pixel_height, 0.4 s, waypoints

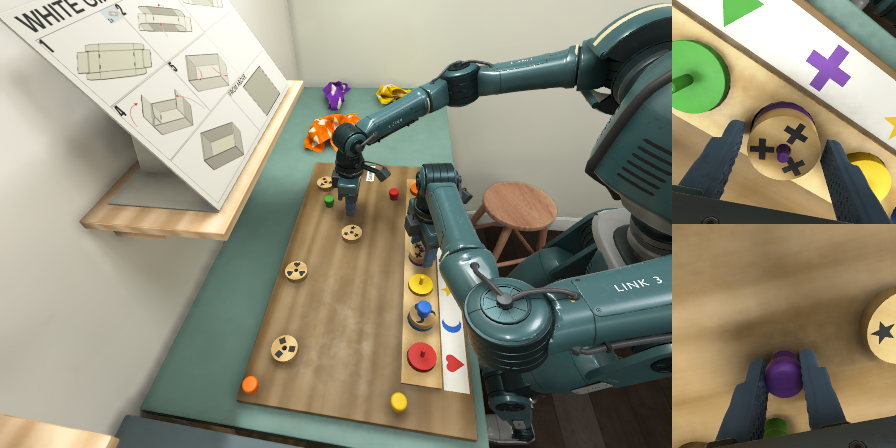R 1 621 644, -1 100 -1, -16 -1 -99, 25. L 158 607 477, 0 100 1, 20 1 -98, 60. Base. Camera 658, -5 73 69, 100 6 0

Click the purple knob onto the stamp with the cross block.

R350206037500500501475 L417247069500501500503 B499500500
